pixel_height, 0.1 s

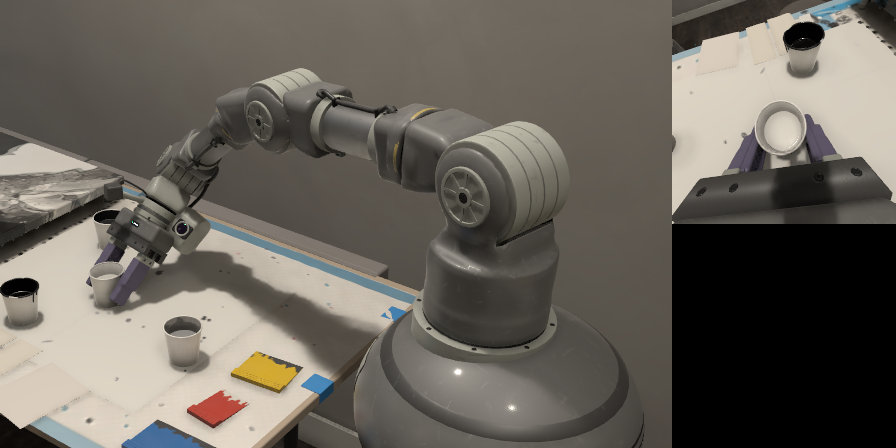R -324 859 1353, -49 70 -52, -73 0 68, 51. Camera 884, 2 48 88, 100 -4 0

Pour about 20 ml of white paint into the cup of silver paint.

R107286027500500500498
